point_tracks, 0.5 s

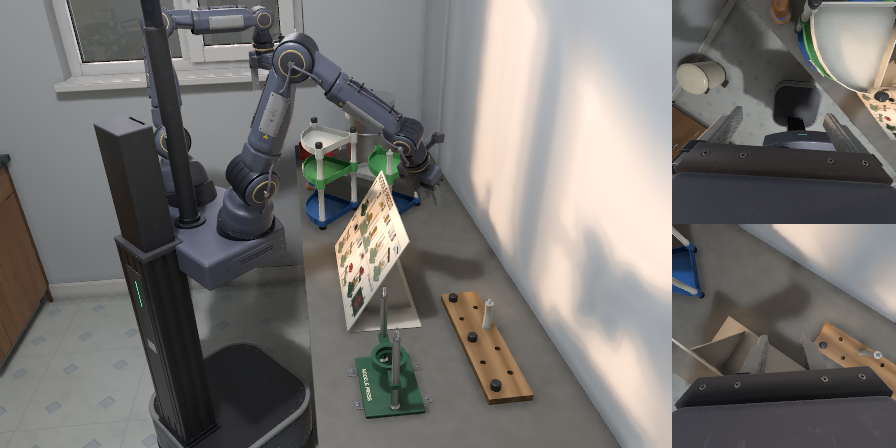R 247 -71 1444, 36 60 71, 69 35 -64, 42. L -226 -445 1806, 3 87 49, 71 33 -62, 110. Base. Camera 936, -3 -87 -49
0: (416.9, 165.3, 1.359)
1: (419.0, 192.6, 1.464)
2: (437.6, 199.9, 1.424)
10: (263.2, 51.4, 1.747)
11: (279.3, 92.0, 1.765)
12: (254.5, 85.2, 1.846)
base: (0.000, 0.000, 0.000)

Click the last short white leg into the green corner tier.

0: (436.7, 201.4, 1.275)
1: (439.5, 225.9, 1.381)
2: (459.6, 234.7, 1.341)
10: (263.2, 51.3, 1.747)
11: (279.3, 92.0, 1.765)
12: (254.5, 85.2, 1.846)
